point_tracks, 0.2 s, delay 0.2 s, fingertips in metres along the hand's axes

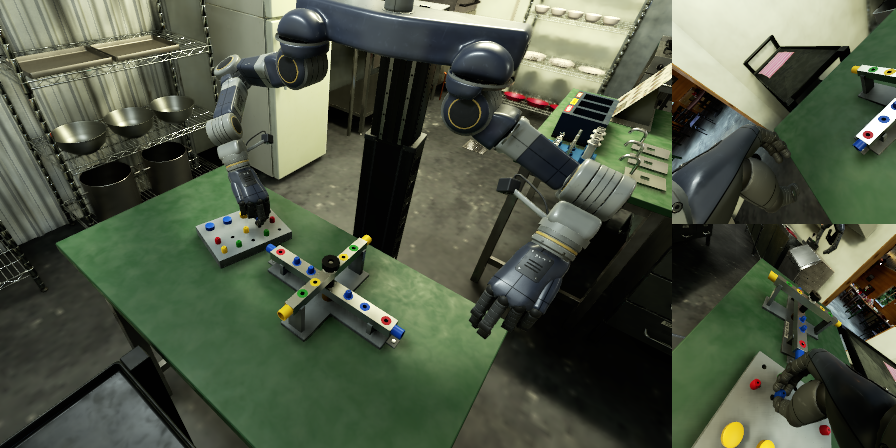R -205 -17 966, -6 76 64, 60 54 -59, 5, tips 15 36 124, 24 55 125, 6 58 125, -10 40 60, -21 39 54. L 246 147 579, -7 77 64, 75 -38 54, 37, tips 15 -21 125, 23 -72 125, 6 -73 125, -10 -40 66, -21 -39 60. Base. Camera 1527, 6 -77 -64
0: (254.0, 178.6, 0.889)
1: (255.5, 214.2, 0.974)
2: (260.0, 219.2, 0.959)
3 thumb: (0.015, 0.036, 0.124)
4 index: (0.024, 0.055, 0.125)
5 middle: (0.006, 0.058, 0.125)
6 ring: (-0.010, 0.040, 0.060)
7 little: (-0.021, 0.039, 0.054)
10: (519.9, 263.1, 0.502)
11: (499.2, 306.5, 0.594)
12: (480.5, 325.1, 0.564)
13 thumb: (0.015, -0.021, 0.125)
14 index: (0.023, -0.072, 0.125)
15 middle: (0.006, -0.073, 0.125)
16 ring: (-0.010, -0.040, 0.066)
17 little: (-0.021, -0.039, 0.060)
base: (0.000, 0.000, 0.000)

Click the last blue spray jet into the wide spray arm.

0: (267.5, 174.1, 0.840)
1: (267.6, 214.3, 0.918)
2: (272.6, 217.8, 0.907)
3 thumb: (0.018, 0.052, 0.118)
4 index: (0.022, 0.046, 0.122)
5 middle: (0.006, 0.050, 0.121)
6 ring: (-0.010, 0.041, 0.056)
7 little: (-0.021, 0.041, 0.051)
10: (519.8, 263.2, 0.502)
11: (499.1, 306.6, 0.594)
12: (480.4, 325.2, 0.564)
13 thumb: (0.015, -0.020, 0.124)
16 ring: (-0.010, -0.040, 0.065)
